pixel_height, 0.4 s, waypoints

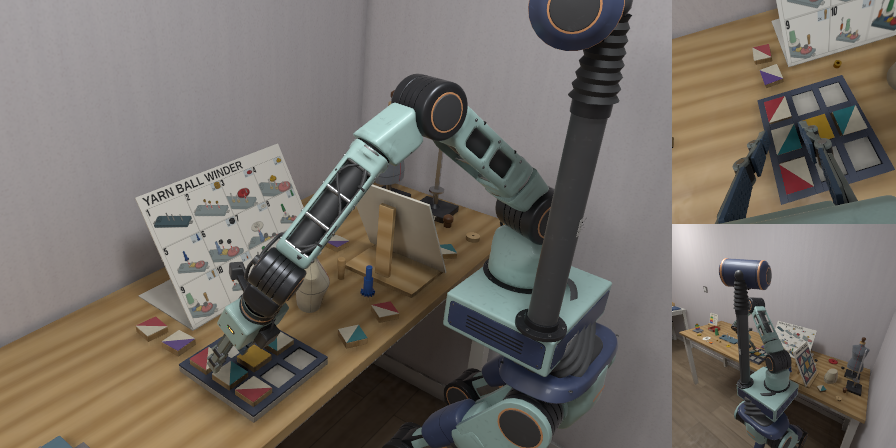R -172 753 885, -35 86 37, 67 -5 74, 52. Base. Camera 832, 1 48 88, 100 -3 0

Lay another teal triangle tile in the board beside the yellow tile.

R228331110500504500514 B500500500
